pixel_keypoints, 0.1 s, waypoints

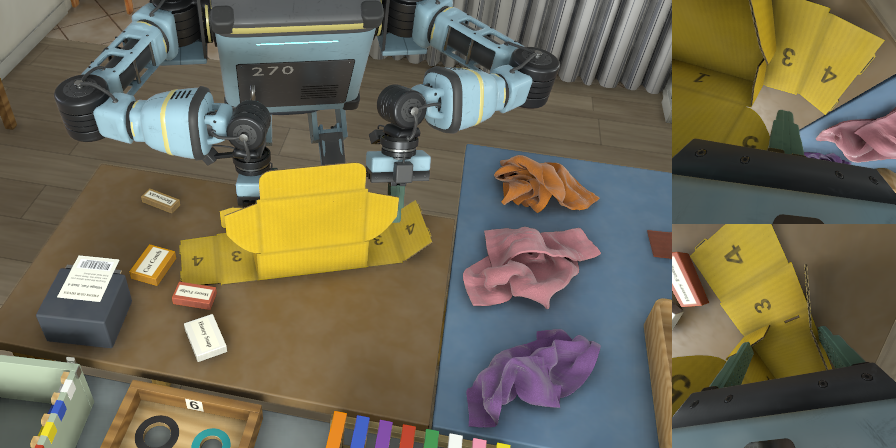R -152 -6 1383, 1 81 59, 4 -59 81, 92. L 111 -17 1353, -3 93 36, 98 -5 20, 0. Camera 1033, 2 -71 -70

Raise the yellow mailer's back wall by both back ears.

R416418502417521505425473501 L529408502536498501525500502
